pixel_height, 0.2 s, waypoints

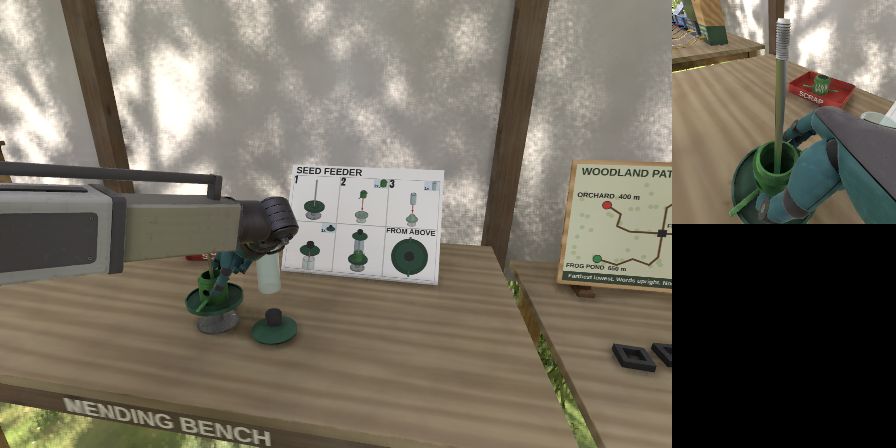R -260 408 714, -52 83 -19, -30 3 95, 67, tips 16 5 122, 25 86 123, 7 87 123, -8 29 68, -17 31 58. Base. Camera 507, 0 36 93, 100 1 0

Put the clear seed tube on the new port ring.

R215279101500500500504t500499500i499503500m500503500r500501504l499500507 B500501500
